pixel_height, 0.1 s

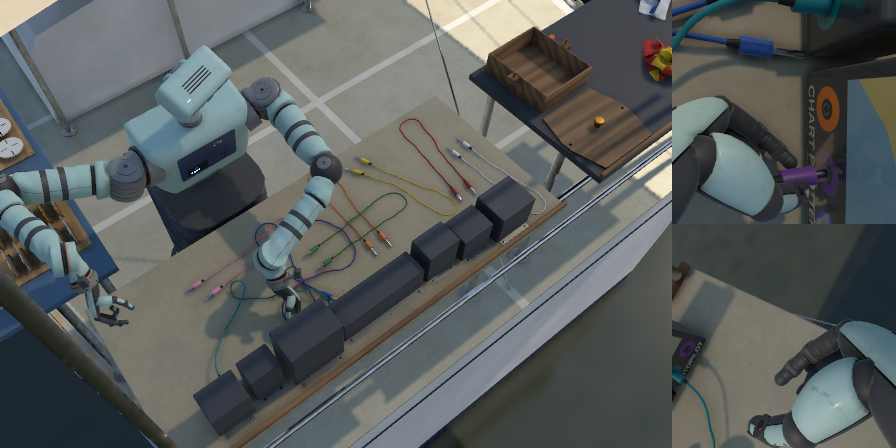R -559 1409 651, 86 50 -5, -44 71 -55, 18, tips 13 18 105, 13 61 105, 5 37 62. L -166 1584 694, 6 34 -94, -32 -88 -34, 5, tips 12 -27 103, 13 -53 105, 6 -38 52. Base. Camera 1628, -3 84 54, 100 3 0

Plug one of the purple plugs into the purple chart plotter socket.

R126313219500500500501t500500500i500500501m500500500 L292324044500500500502t500501500i500499500m500500501 B500500500
